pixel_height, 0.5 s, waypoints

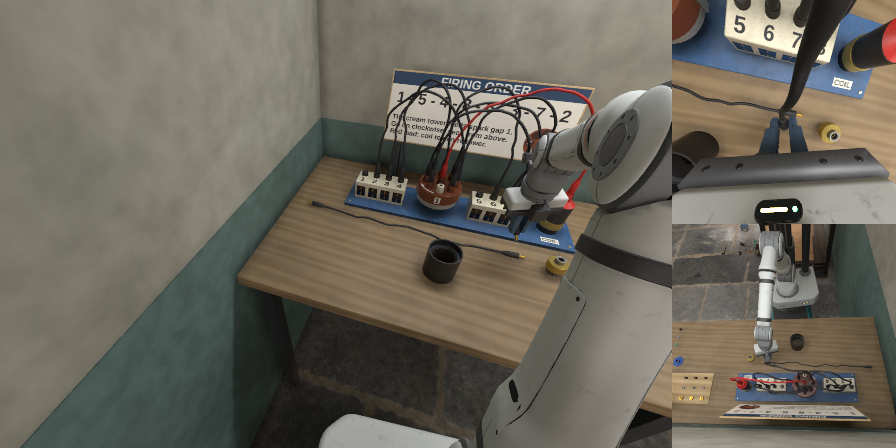R 443 498 522, 14 98 15, 99 -13 -5, 13. Base. Camera 599, 0 68 73, 100 0 0

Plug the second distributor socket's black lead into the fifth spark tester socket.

R494194122539516502487 B500500500
